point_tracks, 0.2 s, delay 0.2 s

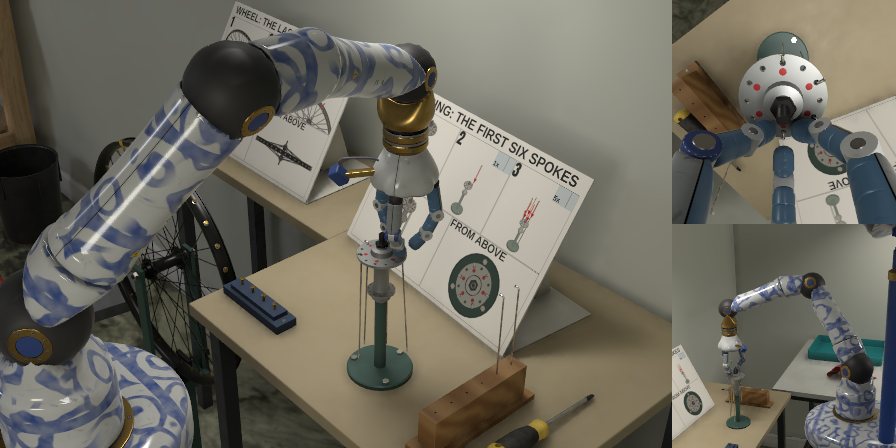R 94 23 1344, 2 84 54, 35 -51 79, 15, tips 0 -16 146, 14 8 147, -13 7 147. Base. Camera 1778, -1 -85 -53
0: (404.0, 164.0, 1.280)
1: (398.5, 246.3, 1.330)
2: (406.1, 233.1, 1.358)
3: (0.000, -0.016, 0.146)
4: (0.014, 0.008, 0.147)
5: (-0.013, 0.007, 0.147)
base: (0.000, 0.000, 0.000)

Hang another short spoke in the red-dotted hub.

0: (404.4, 151.3, 1.270)
1: (398.4, 235.6, 1.319)
2: (406.9, 221.0, 1.350)
3: (0.000, -0.018, 0.146)
4: (0.016, 0.009, 0.147)
5: (-0.015, 0.009, 0.147)
